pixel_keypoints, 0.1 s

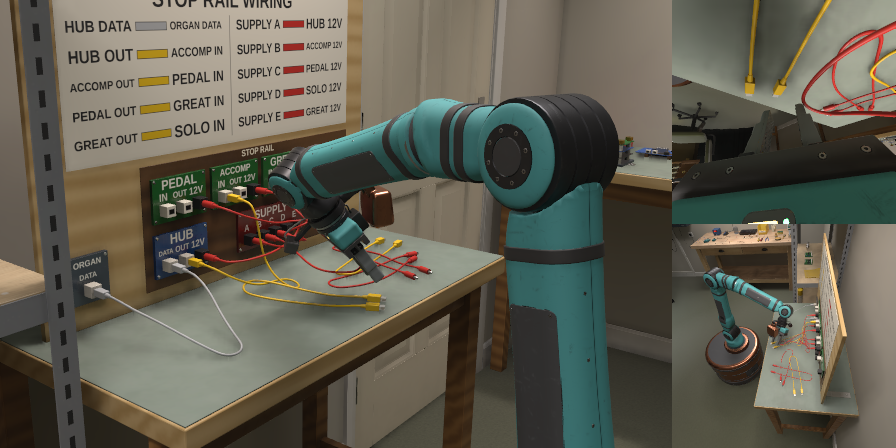R 64 85 1399, 56 72 41, -33 -25 91, 32. Base. Camera 1374, 1 -96 -27

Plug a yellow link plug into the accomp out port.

R498503502542582499528567505 B500500500
